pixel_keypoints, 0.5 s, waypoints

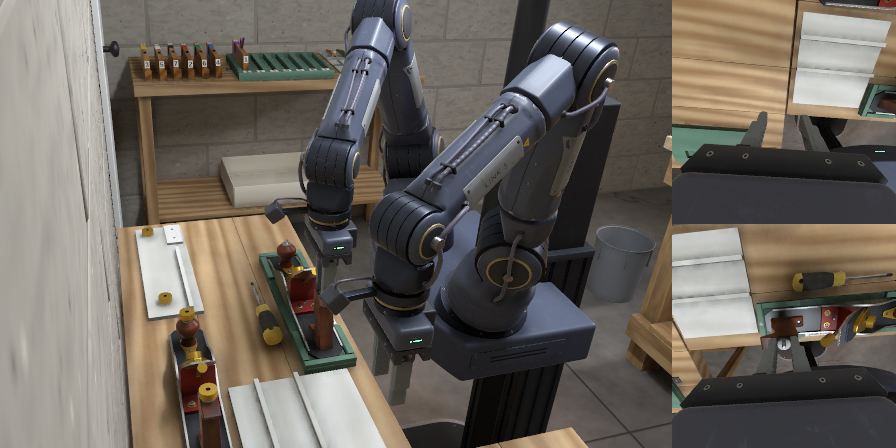R -18 104 1125, -5 88 47, -31 -47 83, 18. L 68 201 872, -6 88 47, -30 -47 83, 47. Base. Camera 1612, 6 -88 -47

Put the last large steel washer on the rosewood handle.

R490486496492595490483569501 L561617500 B500500500
